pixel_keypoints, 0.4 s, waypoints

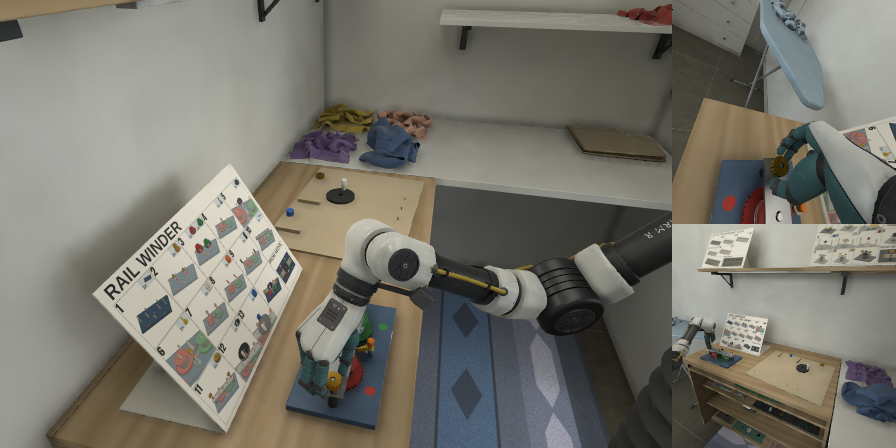R -6 242 664, -1 84 55, -68 39 -62, 33, tips 15 23 124, 24 71 125, 7 70 125, -10 41 65, -22 40 58. Base. Camera 642, 0 -84 -54

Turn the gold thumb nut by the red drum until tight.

R495646500495711501494744497t500506500i500496500m500495500r500500500l501499502 B500500500
